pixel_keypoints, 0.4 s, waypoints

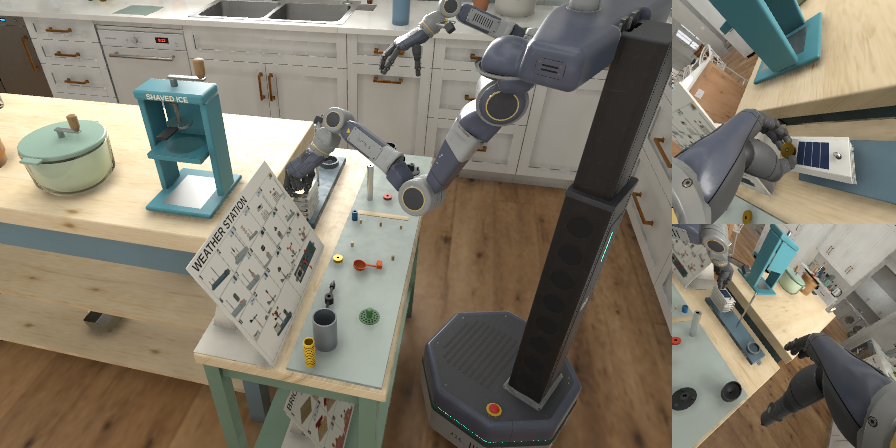R 211 -493 1608, -15 81 57, -97 0 -25, 96, tips 15 -12 123, 21 106 124, 4 106 125, -13 107 122, -28 104 102. L -101 -94 1429, 1 80 61, 95 -20 24, 16, tips 18 -32 124, 23 -65 125, 7 -61 125, -10 -41 58, -21 -41 53. Base. Camera 1705, -2 -80 -61

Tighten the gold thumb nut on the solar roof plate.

R572215500 L461396502468450499461451505t500473488i498516495m499513494r499499498l500499498 B500500500
